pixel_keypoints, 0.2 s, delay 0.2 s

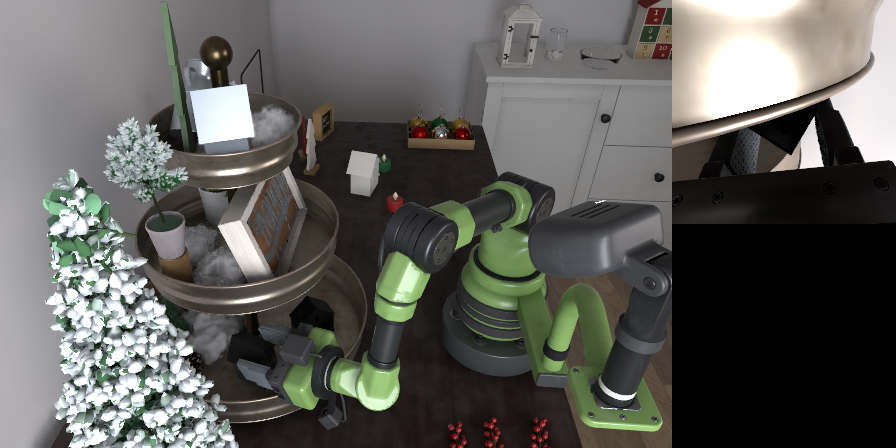R -106 181 767, -88 -12 46, -41 69 -60, 49. Camera 1468, -1 -82 -57

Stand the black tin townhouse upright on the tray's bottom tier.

R494701523435658529411703523
